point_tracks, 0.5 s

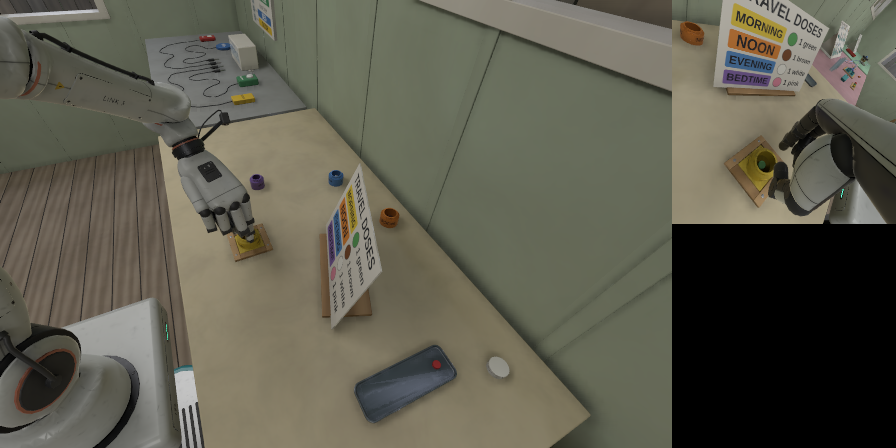R -241 4 750, -3 69 73, 71 52 -47, 17, tips 27 51 156, 24 109 183, 7 68 141, -14 57 94, -32 55 85. Base. Camera 625, 4 -69 -72
0: (225.5, 186.9, 0.663)
1: (232.6, 220.8, 0.758)
2: (241.0, 228.7, 0.741)
3: (0.027, 0.051, 0.156)
4: (0.024, 0.109, 0.183)
5: (0.007, 0.068, 0.141)
6: (-0.014, 0.057, 0.094)
7: (-0.032, 0.055, 0.085)
base: (0.000, 0.000, 0.000)

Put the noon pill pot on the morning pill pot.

0: (225.4, 186.7, 0.663)
1: (219.6, 208.6, 0.786)
2: (255.6, 242.1, 0.713)
3: (0.022, -0.016, 0.176)
4: (0.033, 0.149, 0.177)
5: (0.009, 0.149, 0.178)
7: (-0.030, 0.055, 0.085)
